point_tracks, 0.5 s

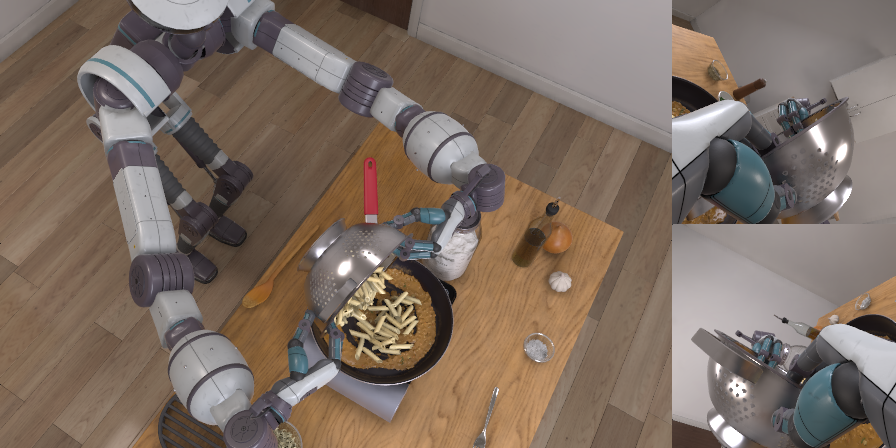R -44 184 1251, -4 -89 45, 98 6 20, 1, tips 22 52 151, 31 73 153, 6 73 154. L 113 15 1346, -100 -4 -8, 1 -95 31, 0, tips 22 -50 151, 32 -67 153, 6 -69 154. Camera 1479, 4 -51 -86
0: (314.4, 379.2, 1.197)
1: (307.1, 317.4, 1.249)
2: (317.9, 317.7, 1.253)
3: (0.022, 0.052, 0.151)
4: (0.031, 0.073, 0.153)
5: (0.006, 0.073, 0.154)
10: (445.0, 232.2, 1.356)
11: (388.8, 225.4, 1.349)
12: (388.9, 234.5, 1.343)
13: (0.022, -0.050, 0.151)
14: (0.032, -0.067, 0.153)
15: (0.006, -0.069, 0.154)

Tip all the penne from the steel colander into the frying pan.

0: (310.3, 370.1, 1.201)
1: (305.0, 308.4, 1.251)
2: (315.1, 308.9, 1.255)
3: (0.028, 0.082, 0.136)
4: (0.030, 0.061, 0.149)
5: (0.007, 0.058, 0.146)
10: (442.6, 224.7, 1.362)
11: (387.0, 217.6, 1.351)
12: (387.2, 226.7, 1.345)
13: (0.029, -0.082, 0.136)
14: (0.030, -0.052, 0.147)
15: (0.007, -0.054, 0.146)
